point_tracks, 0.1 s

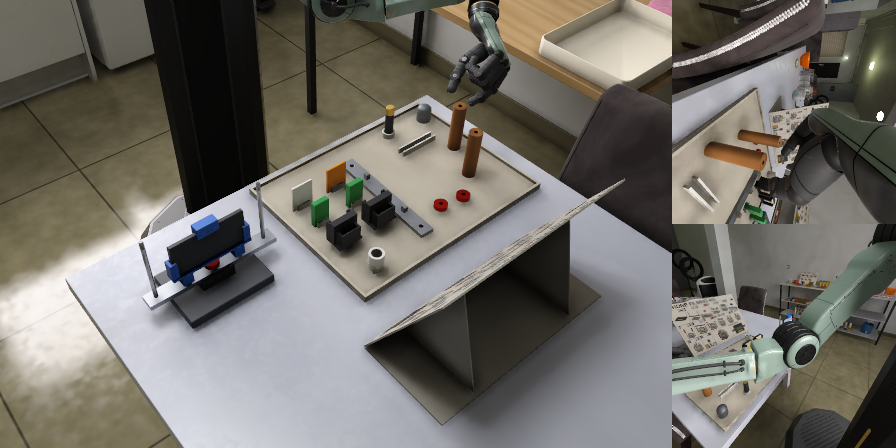R 275 -283 1487, -61 79 7, 63 54 -55, 24, tips 20 27 148, 20 86 150, 8 53 89, -14 48 79. Base. Camera 1778, 1 -70 -71
0: (498.6, 45.8, 1.479)
1: (455.9, 86.5, 1.499)
2: (471.0, 95.4, 1.475)
3: (0.020, 0.027, 0.148)
4: (0.020, 0.086, 0.150)
5: (0.008, 0.053, 0.089)
6: (-0.014, 0.048, 0.079)
base: (0.000, 0.000, 0.000)

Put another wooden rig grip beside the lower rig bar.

0: (498.6, 45.9, 1.479)
1: (454.2, 85.5, 1.502)
2: (472.8, 96.5, 1.472)
3: (0.020, 0.018, 0.150)
4: (0.021, 0.096, 0.152)
5: (0.007, 0.053, 0.102)
